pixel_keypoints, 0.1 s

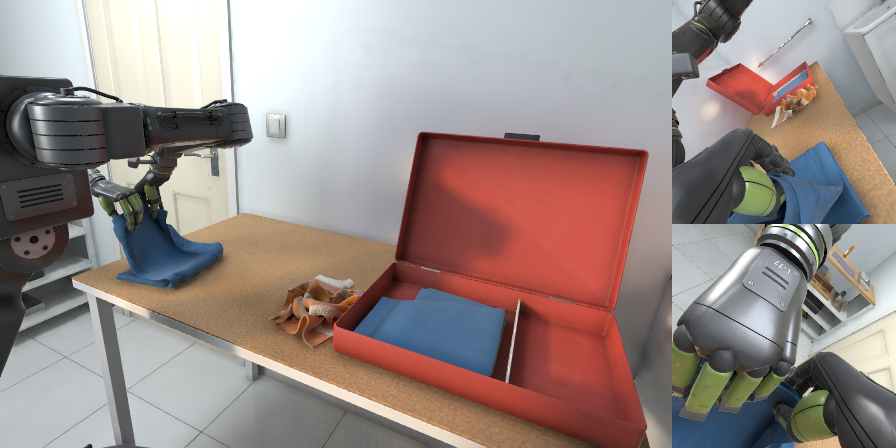R -531 -24 1135, 9 95 29, -90 -5 43, 0, tips 17 46 121, 22 61 126, 4 58 124, -12 54 121, -27 56 109. L -554 7 1041, 29 93 23, -93 21 31, 0, tips 14 -47 121, 21 -59 126, 4 -57 125, -13 -52 122, -27 -53 109. Base. Camera 501, 4 -94 -33

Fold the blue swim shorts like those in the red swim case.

R304440514317499512312500512t501519491i498482493m501494497r500501500 L270455514287519513292516513t504480490i499518493m501508496r500500500l500500500 B500500500
